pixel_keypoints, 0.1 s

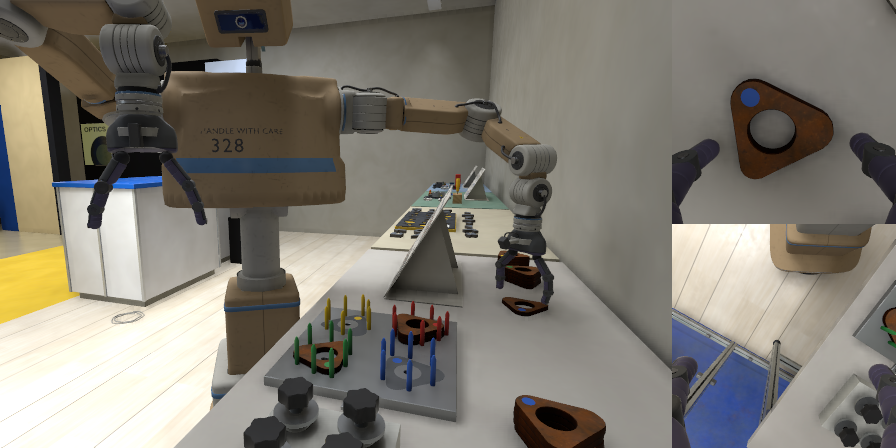R -279 -10 570, 0 99 17, 98 -4 21, 126, tips 0 -74 146, 0 74 147. L 442 158 906, 0 99 17, -50 -15 85, 100, tips 0 59 146, 0 -58 147. Base. Camera 352, 0 -99 -17

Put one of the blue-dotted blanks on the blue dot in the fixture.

R307367500260492500365487500i500500500 L687535504661597503707620504t500500500i500500500 B500500500
